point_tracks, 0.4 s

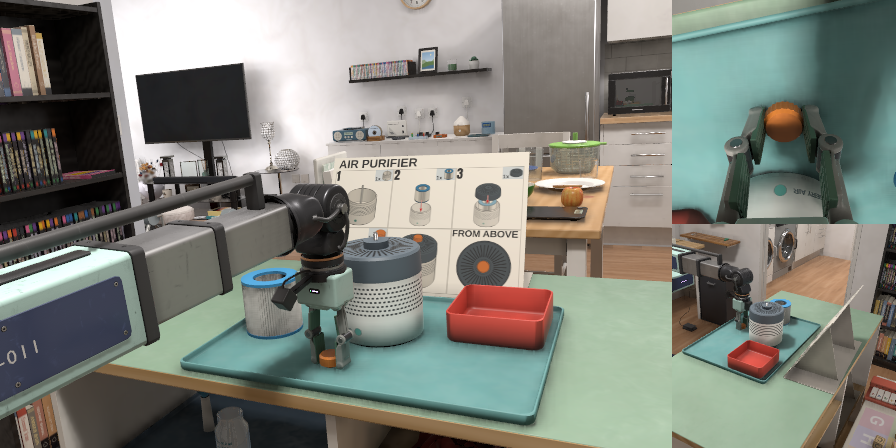R -8 198 910, 8 98 21, -83 -5 55, 32. Camera 405, -8 -97 -21
0: (323.1, 278.1, 0.885)
1: (343.9, 356.6, 0.895)
2: (315.5, 350.6, 0.924)

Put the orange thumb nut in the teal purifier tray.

0: (323.1, 278.8, 0.885)
1: (349.0, 358.3, 0.891)
2: (310.8, 350.3, 0.929)
